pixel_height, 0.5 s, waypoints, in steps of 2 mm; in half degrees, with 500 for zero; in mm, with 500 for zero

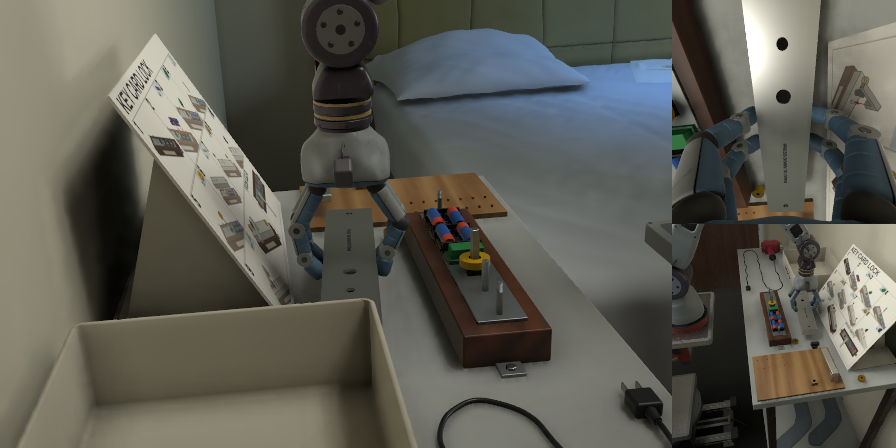R -4 354 820, 0 100 0, -100 0 0, 51, tips 19 -33 146, 18 34 146, -18 34 146, -18 -34 146. Camera 1205, -2 36 93, 100 5 0

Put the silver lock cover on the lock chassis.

R436182465500492500485t500525492i500463487m500463487r500537487
